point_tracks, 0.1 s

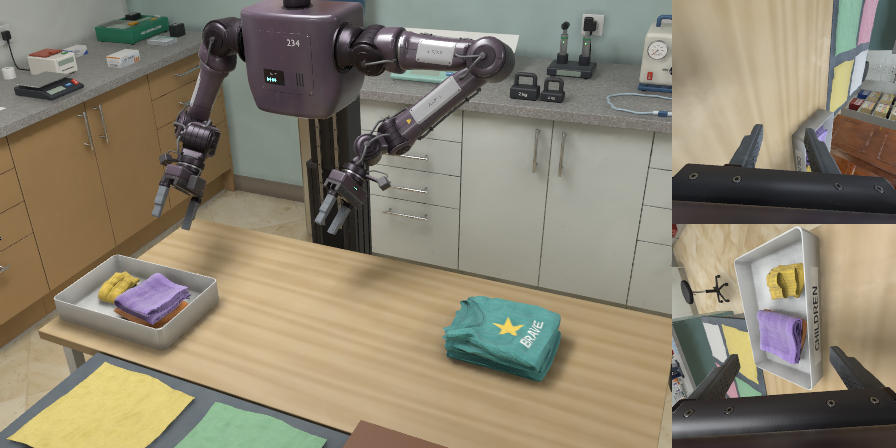R -397 -13 1774, -28 95 -15, 39 26 88, 110. L -21 1 1744, -48 87 -15, -50 -40 -77, 50. Base. Camera 985, -5 -88 -47
0: (186.7, 171.4, 1.793)
1: (155.0, 210.4, 1.717)
2: (186.7, 224.6, 1.831)
10: (349.9, 180.2, 1.761)
11: (318.4, 217.3, 1.717)
12: (333.3, 229.2, 1.770)
base: (0.000, 0.000, 0.000)

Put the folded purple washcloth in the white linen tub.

0: (183.9, 164.9, 1.822)
1: (154.2, 202.1, 1.741)
2: (183.3, 217.8, 1.857)
10: (349.8, 180.1, 1.761)
11: (318.4, 217.2, 1.717)
12: (333.3, 229.1, 1.770)
